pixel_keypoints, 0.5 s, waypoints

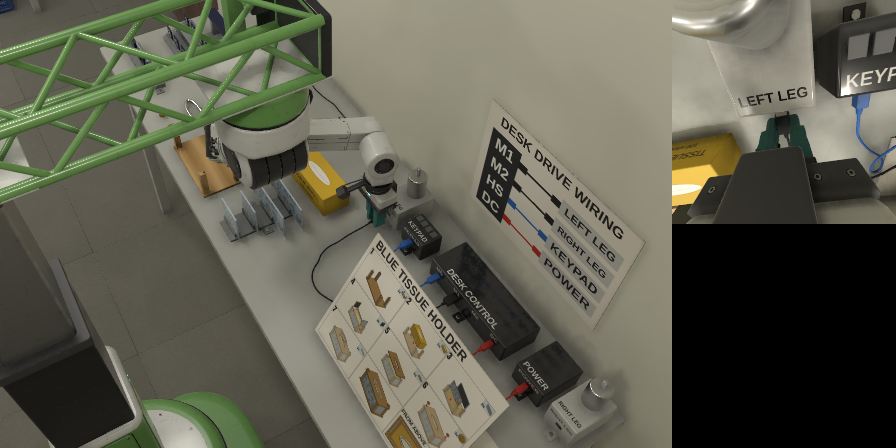R 98 -16 1703, 1 61 79, 51 68 -53, 19. Base. Camera 1370, 0 -62 -79

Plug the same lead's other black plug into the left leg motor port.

R542441501537484498542492504 B500500500
